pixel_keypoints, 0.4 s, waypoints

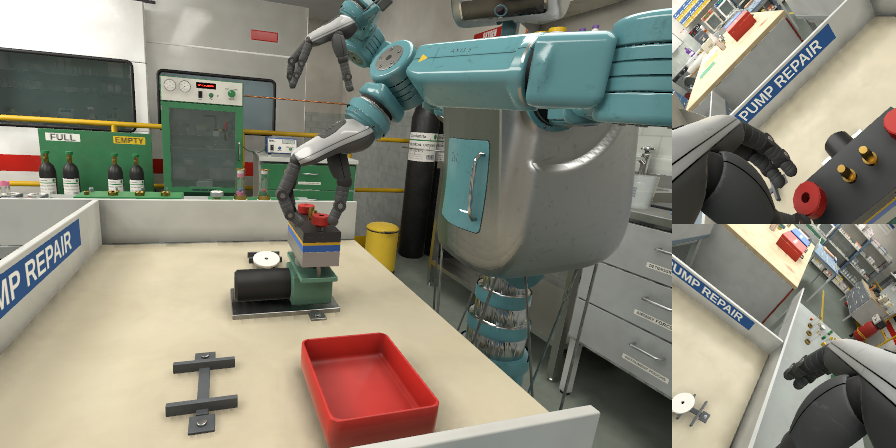R -30 -292 822, -6 97 24, -99 -3 -13, 96, tips 15 -12 123, 21 106 124, 4 106 125. L -29 -12 560, -7 97 24, 96 -1 29, 35, tips 12 -22 124, 24 -72 125, 6 -72 125. Base. Camera 284, 6 -97 -24

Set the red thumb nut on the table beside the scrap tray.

R488196501 L489358527504486517463483532t502501501i500500500m500501500 B500500500
